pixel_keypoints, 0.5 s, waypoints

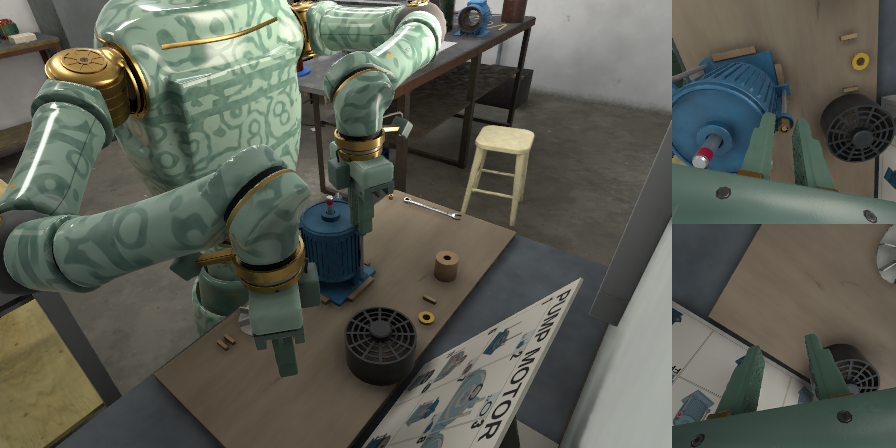R -58 145 492, 5 81 59, -17 -57 80, 39. L 40 -4 667, 5 81 58, 43 51 -75, 18. Base. Camera 553, -5 -81 -58

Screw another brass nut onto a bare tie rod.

R437571500451716500448655500 L523391499534493520514495480 B500500500
